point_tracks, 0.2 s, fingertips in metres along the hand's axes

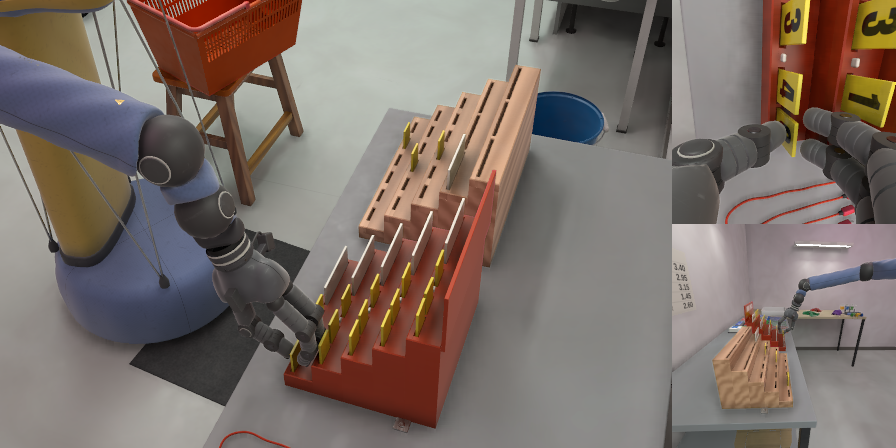R -67 179 1255, 40 75 53, 85 -8 -53, 13, tips 0 -10 176, 15 26 178, -15 26 178. Base. Camera 1054, -4 -72 -69
0: (252.7, 286.8, 1.192)
1: (280.1, 345.4, 1.264)
2: (298.8, 345.3, 1.246)
3 thumb: (0.000, -0.010, 0.176)
4 index: (0.015, 0.026, 0.178)
5 middle: (-0.015, 0.026, 0.178)
base: (0.000, 0.000, 0.000)

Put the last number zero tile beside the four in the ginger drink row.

0: (248.7, 276.6, 1.179)
1: (277.1, 336.3, 1.251)
2: (295.8, 336.1, 1.233)
